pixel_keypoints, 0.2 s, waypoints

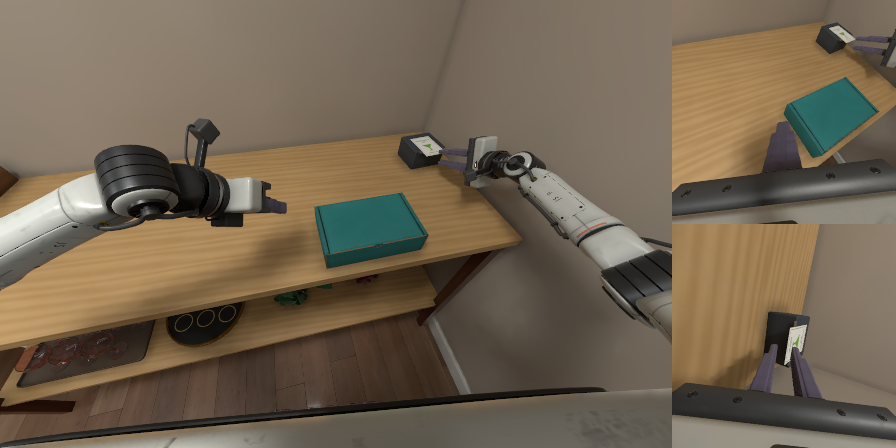R 355 -220 738, -27 -37 89, -13 -90 -41, 24. L -121 -35 483, 34 4 94, 94 -1 -34, 0. Base. Head -4 50. Camera 508, 0 -64 -77

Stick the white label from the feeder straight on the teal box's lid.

R635405502604409501605389502 L402463500 B500500500
